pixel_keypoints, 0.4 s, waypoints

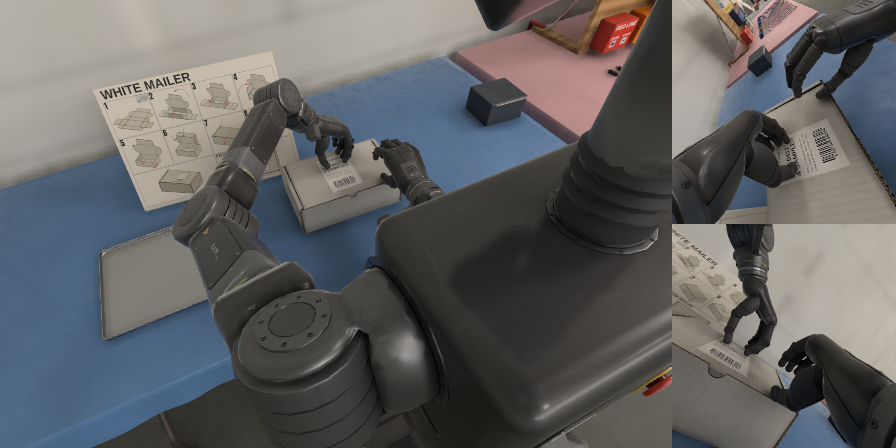R 106 -132 852, -24 -13 96, -29 -94 -20, 31, tips 16 25 124, 21 71 125, 4 71 125, -12 71 122, -27 74 109. L -1 -152 890, 8 64 76, -85 45 -29, 32, tips 15 -24 124, 21 -69 125, 4 -74 126, -13 -70 122, -27 -72 110. Base. Camera 1454, -6 -63 -77

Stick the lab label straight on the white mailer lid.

R566414504548433505542396503t499495501i500500500m500500500r500500500l500500500 L497349491493419492510408490t500500500i500500500m501502501r500500500l500500500 B500500500
